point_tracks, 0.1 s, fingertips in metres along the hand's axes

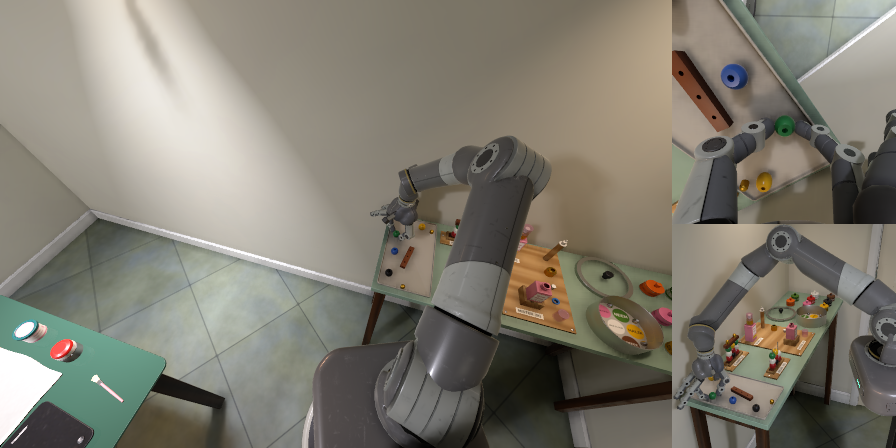R 248 33 1086, 0 63 78, -54 -65 53, 24, tips 0 -24 176, 30 124 157, 0 24 178, -30 124 157. Base. Camera 894, 0 -63 -78
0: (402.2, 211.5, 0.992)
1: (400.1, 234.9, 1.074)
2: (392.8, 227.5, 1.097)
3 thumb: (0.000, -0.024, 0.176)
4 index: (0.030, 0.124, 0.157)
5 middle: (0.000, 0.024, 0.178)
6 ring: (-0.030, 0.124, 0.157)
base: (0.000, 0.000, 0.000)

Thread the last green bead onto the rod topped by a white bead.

0: (402.2, 211.3, 0.992)
1: (398.8, 233.3, 1.078)
2: (394.2, 228.7, 1.092)
3 thumb: (0.000, -0.017, 0.173)
4 index: (0.030, 0.117, 0.163)
5 middle: (0.000, 0.011, 0.173)
6 ring: (-0.030, 0.118, 0.162)
